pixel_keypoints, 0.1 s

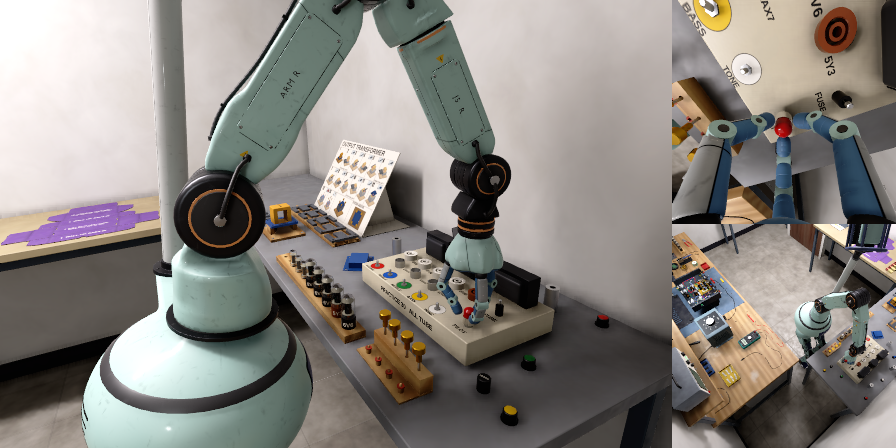R 244 156 734, 5 94 33, 88 11 -46, 26, tips 0 -21 146, 18 11 146, -18 10 147. Base. Camera 493, -5 -94 -33

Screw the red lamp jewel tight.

R636536500618627487646625514t500500500i500500500m500500500 B500500500
